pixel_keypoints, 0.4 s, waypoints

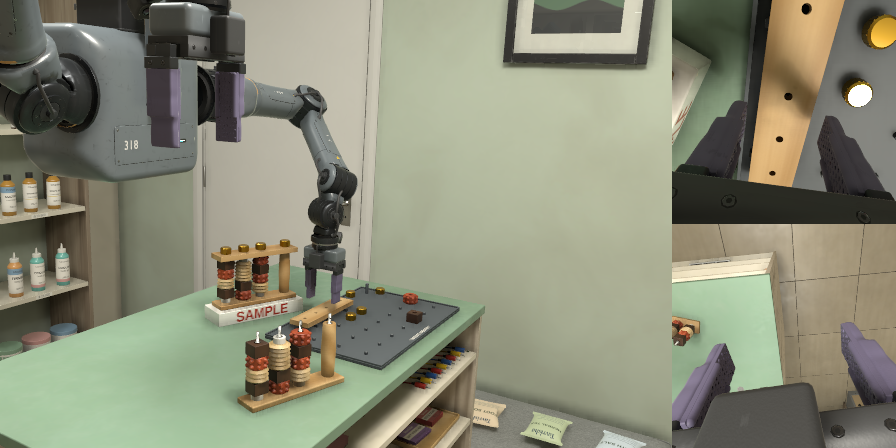R -141 -94 669, -4 98 20, -43 17 -89, 94. L -32 177 1608, -4 98 20, 86 13 -50, 62. Base. Camera 563, 4 -98 -20

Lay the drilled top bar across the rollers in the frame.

L488555503 B500500500
